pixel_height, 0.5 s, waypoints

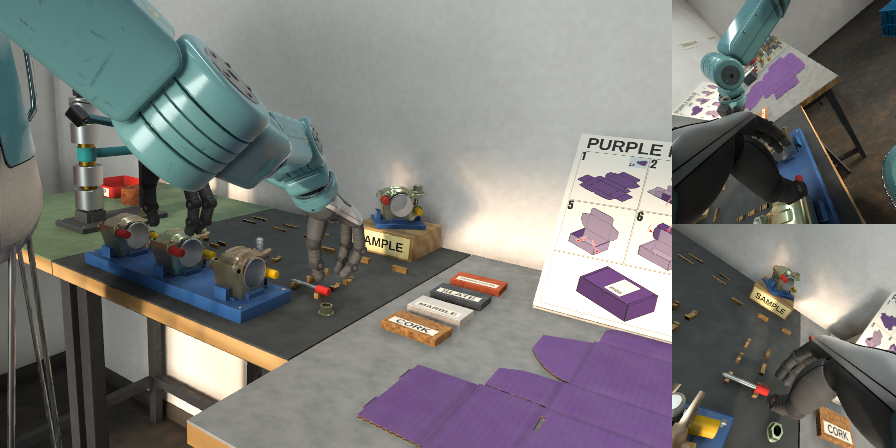R 7 284 810, -7 99 8, 76 0 65, 25, tips 15 27 124, 21 67 126, 4 67 126. L -223 217 790, -1 100 -2, -91 0 41, 56, tips 15 -12 124, 24 -82 125, 6 -83 126. Base. Camera 335, 1 25 97, 100 -6 0

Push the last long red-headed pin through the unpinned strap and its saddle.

R328272044500500500499t500500501i500500500m500500500 L173221118500500500501t500501500i500500500m500500500
